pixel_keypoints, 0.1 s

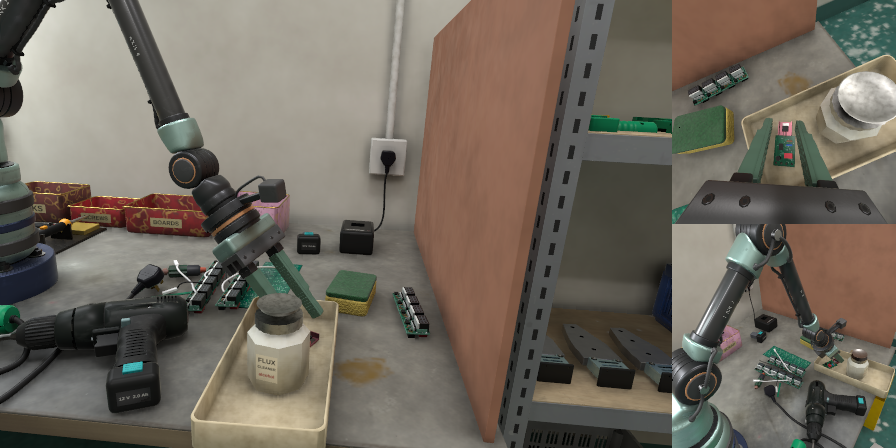R -41 120 552, 58 81 7, -49 42 -76, 33. Camera 1057, 5 -96 -28

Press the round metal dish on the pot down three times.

R410484480478583481456617479
